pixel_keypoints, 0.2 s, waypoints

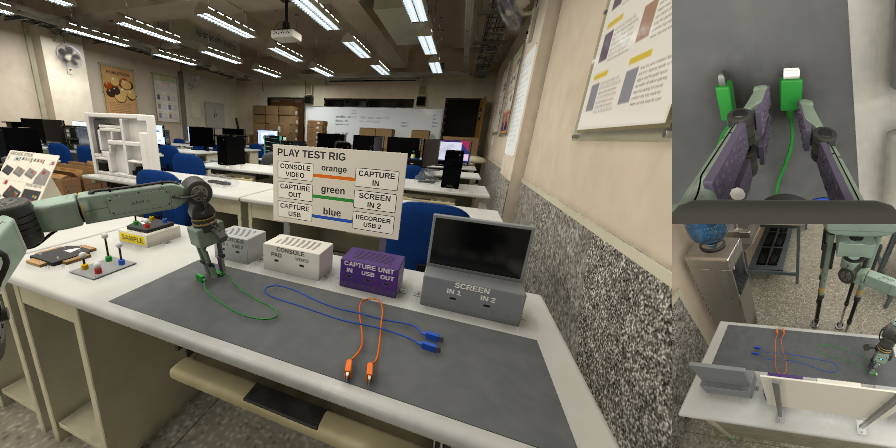R -358 134 921, 6 91 42, 61 -36 71, 24. Base. Camera 435, 5 -96 -28

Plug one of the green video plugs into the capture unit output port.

R369514496374571503387560501 B500500500
